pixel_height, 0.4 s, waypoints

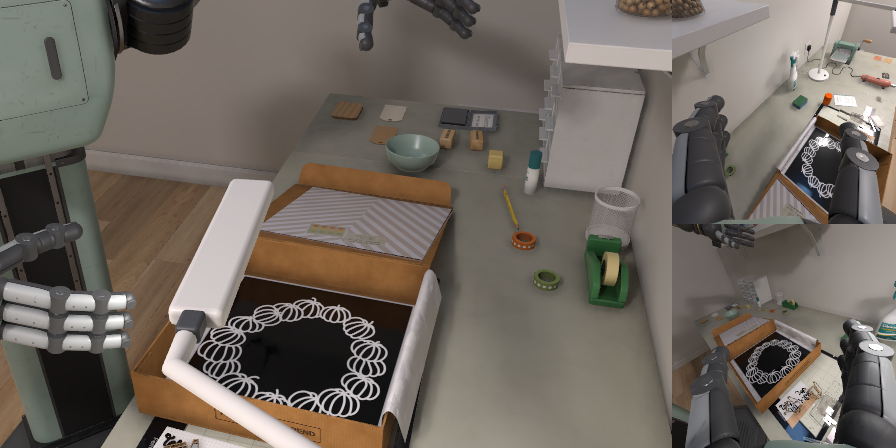R -238 411 546, 80 22 55, 54 10 -83, 126, tips 0 -75 145, 23 74 147, 0 74 147, -23 74 147. L 110 285 929, 35 45 -82, -93 11 -34, 126, tips 0 76 145, 23 -74 147, 0 -74 147, -23 -74 147. Camera 766, 0 54 84, 100 -1 0

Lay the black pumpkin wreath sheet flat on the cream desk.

R090281345 L415035471
